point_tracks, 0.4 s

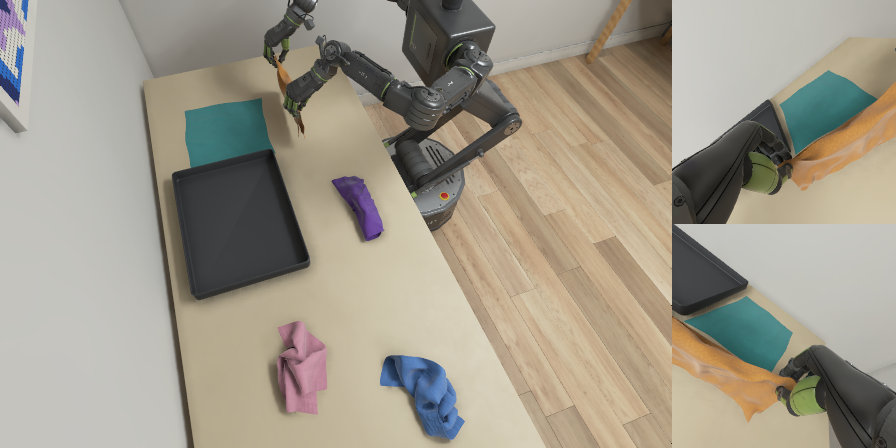R -198 -558 1405, -5 58 82, -94 24 -23, 0, tips 15 46 122, 21 58 125, 4 58 124, -12 54 122, -27 56 109. L -118 -366 1285, -9 50 86, 95 -21 23, 1, tips 16 -43 122, 20 -59 125, 4 -59 124, -13 -56 122, -27 -58 109. Base. Camera 1835, 0 -52 -85
0: (275.2, 28.1, 1.307)
1: (280.5, 61.2, 1.407)
2: (274.8, 62.1, 1.403)
3: (0.015, 0.046, 0.122)
4: (0.021, 0.058, 0.125)
5: (0.004, 0.058, 0.124)
6: (-0.012, 0.054, 0.122)
7: (-0.027, 0.056, 0.109)
10: (298.0, 76.2, 1.182)
11: (300.7, 106.6, 1.287)
12: (294.3, 107.6, 1.283)
13: (0.016, -0.043, 0.122)
14: (0.020, -0.059, 0.125)
15: (0.004, -0.059, 0.124)
16: (-0.013, -0.056, 0.122)
17: (-0.027, -0.058, 0.109)
base: (0.000, 0.000, 0.000)

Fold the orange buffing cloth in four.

0: (275.4, 29.3, 1.311)
1: (280.6, 62.3, 1.411)
2: (275.0, 63.2, 1.406)
3: (0.017, 0.056, 0.117)
4: (0.021, 0.047, 0.121)
5: (0.004, 0.055, 0.123)
10: (298.1, 77.5, 1.186)
11: (300.7, 107.8, 1.291)
12: (294.6, 108.7, 1.287)
13: (0.017, -0.055, 0.117)
14: (0.020, -0.050, 0.122)
15: (0.004, -0.057, 0.123)
16: (-0.013, -0.057, 0.122)
